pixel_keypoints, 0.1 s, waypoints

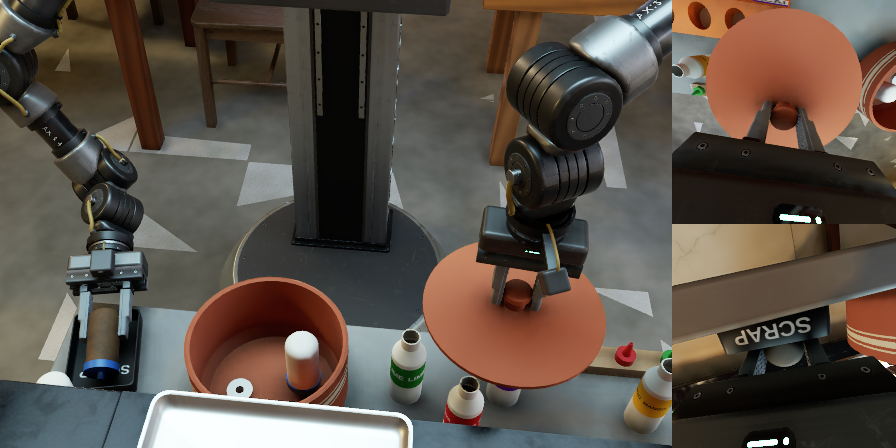R -335 156 1113, 9 85 -52, 100 -7 6, 43. L 212 84 905, 0 68 74, -98 -16 15, 33. Base. Camera 963, 0 -68 -74

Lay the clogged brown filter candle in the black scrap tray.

R273550500250660500287656500 L697500498670600495687604501 B500500500
